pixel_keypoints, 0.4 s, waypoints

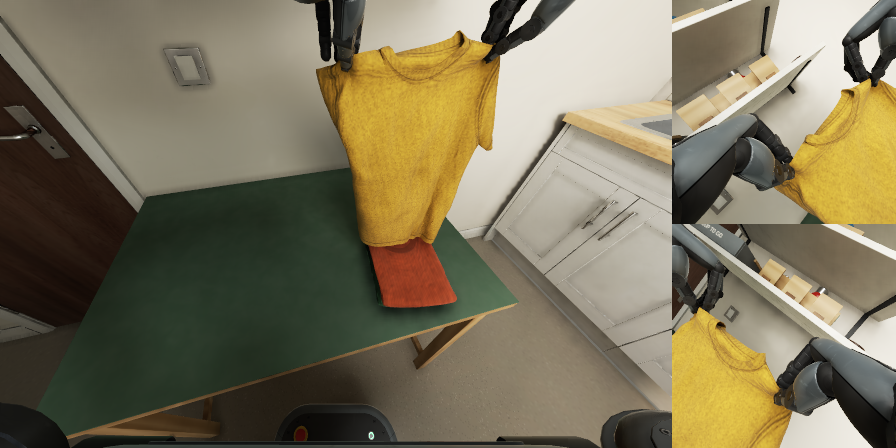R 230 -266 334, -30 28 91, -49 -87 10, 0, tips 15 37 124, 24 48 124, 6 49 125, -13 47 121. L 15 -230 302, 8 21 97, -14 97 -20, 0, tips 17 -38 124, 24 -52 125, 6 -50 126, -13 -47 121. Base. Head 0 46. Camera 524, 0 -70 -72

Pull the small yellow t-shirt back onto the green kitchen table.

R760099500655241500647225500t505532485i499484492m500490494r500500500 L503093498508253499510234499t504470486i498518491m500511494r500500500 B500500621 E500500
